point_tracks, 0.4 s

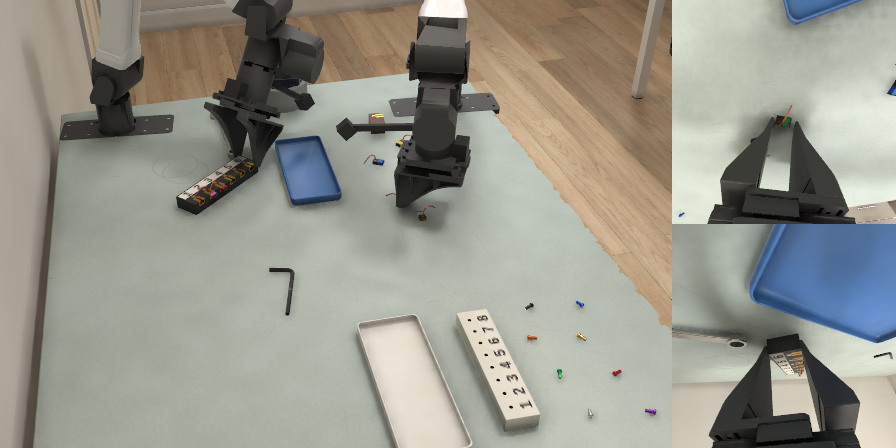R -144 -111 1385, -30 95 11, 82 31 -48, 39. L 103 -43 1292, 1 81 58, 29 -56 78, 26. Camera 731, -2 -81 -58
0: (268.8, 85.3, 1.371)
1: (234.2, 150.7, 1.399)
2: (261.9, 160.6, 1.371)
10: (404.9, 126.6, 1.222)
11: (405.2, 187.3, 1.310)
12: (398.3, 203.3, 1.274)

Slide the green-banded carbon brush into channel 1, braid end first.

0: (268.7, 85.3, 1.371)
1: (235.2, 151.1, 1.398)
2: (260.9, 160.3, 1.372)
10: (404.8, 128.4, 1.223)
11: (405.1, 189.3, 1.310)
12: (398.2, 205.2, 1.274)
